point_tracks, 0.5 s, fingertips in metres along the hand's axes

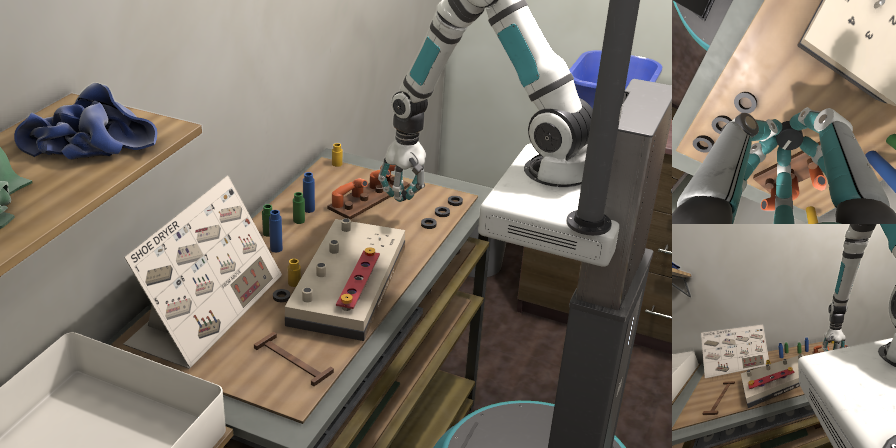R 175 -82 2508, -3 86 52, -75 -36 55, 28, tips 0 -18 146, 24 -8 146, 16 23 146, -12 16 146, -15 -4 146. Base. Camera 1370, 0 -85 -53
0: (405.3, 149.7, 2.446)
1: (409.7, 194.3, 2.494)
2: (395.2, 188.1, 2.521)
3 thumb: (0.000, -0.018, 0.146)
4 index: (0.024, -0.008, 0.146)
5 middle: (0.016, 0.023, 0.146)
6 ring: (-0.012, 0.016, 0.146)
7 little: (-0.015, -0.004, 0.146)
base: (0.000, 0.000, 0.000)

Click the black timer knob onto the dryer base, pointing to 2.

0: (394.8, 155.7, 2.375)
1: (399.7, 198.3, 2.436)
2: (386.6, 199.0, 2.433)
3 thumb: (0.000, -0.007, 0.141)
4 index: (0.008, -0.001, 0.137)
5 middle: (0.006, 0.008, 0.138)
6 ring: (-0.002, 0.004, 0.138)
7 little: (0.000, 0.000, 0.137)
